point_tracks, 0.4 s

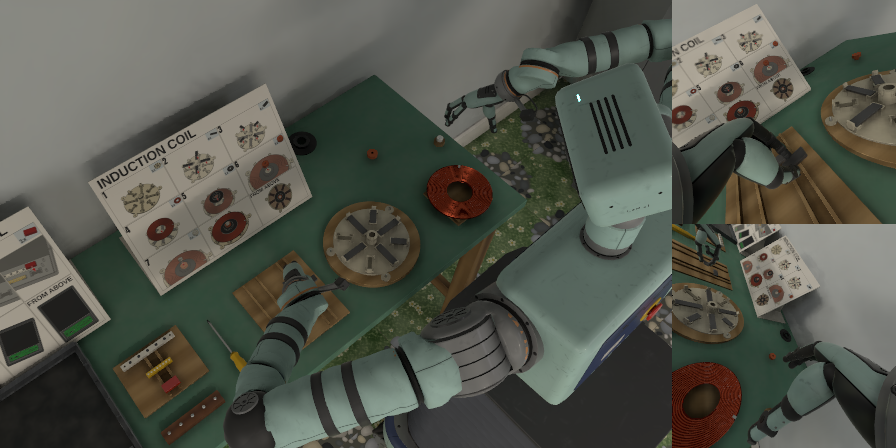R 296 -217 1314, 0 53 85, -96 -22 14, 81, tips 13 -10 103, 20 89 104, 5 90 105. L -62 126 1278, 25 33 91, 58 70 -42, 4, tips 13 -28 104, 13 -52 105, 5 -37 58. Base. Camera 1960, 0 -53 -84
0: (481.4, 83.8, 1.212)
1: (493.2, 128.4, 1.307)
2: (447.3, 119.3, 1.321)
3: (0.013, -0.010, 0.103)
4: (0.020, 0.089, 0.104)
5: (0.005, 0.090, 0.105)
10: (287.6, 267.1, 1.168)
11: (308.9, 286.2, 1.273)
12: (302.6, 278.0, 1.282)
13: (0.013, -0.028, 0.104)
14: (0.013, -0.052, 0.105)
15: (0.005, -0.037, 0.058)
base: (0.000, 0.000, 0.000)

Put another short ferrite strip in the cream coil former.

0: (481.2, 83.5, 1.214)
1: (493.0, 128.2, 1.308)
2: (447.2, 119.1, 1.322)
10: (320.1, 217.7, 1.211)
11: (328.8, 249.6, 1.309)
12: (327.5, 241.7, 1.319)
13: (0.013, -0.032, 0.103)
14: (0.014, -0.049, 0.104)
15: (0.005, -0.036, 0.058)
